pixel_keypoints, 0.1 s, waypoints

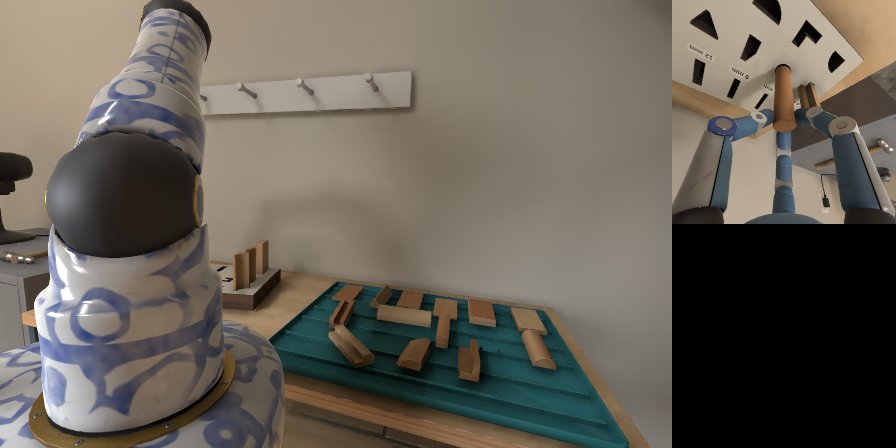R -453 23 861, -19 90 40, -98 -20 -2, 19, tips 0 -20 146, 18 10 146, -10 5 144. Base. Camera 314, 3 -99 -15

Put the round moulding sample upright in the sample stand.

R323451500329516500320513501t500506497i493492496m501499500 B500499499
